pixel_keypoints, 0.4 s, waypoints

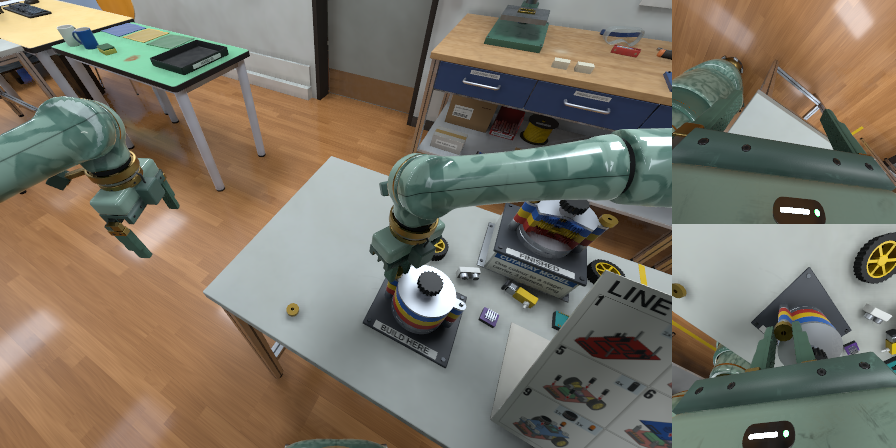R 113 86 525, 0 65 76, 85 -40 34, 23. L -340 4 546, 0 64 77, 7 -77 64, 110. Base. Head 0 50. Camera 570, 0 -64 -77

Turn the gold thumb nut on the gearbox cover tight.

R571505501550561525569571479 L287431502 B500500500 E499501
